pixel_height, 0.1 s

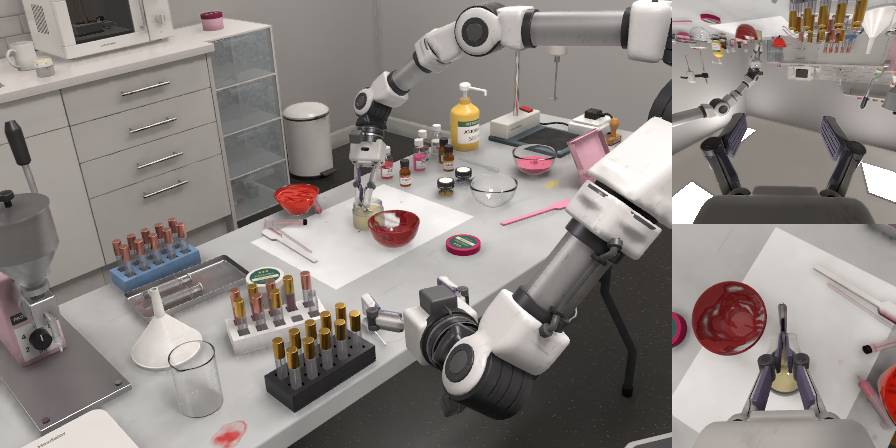R 9 639 1392, -18 81 -55, -95 0 30, 6. L 50 478 747, -29 14 95, -96 -1 -29, 91. Camera 717, -4 45 89, 100 8 0

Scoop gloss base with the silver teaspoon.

R361202079536499488494 L404294238500500500500
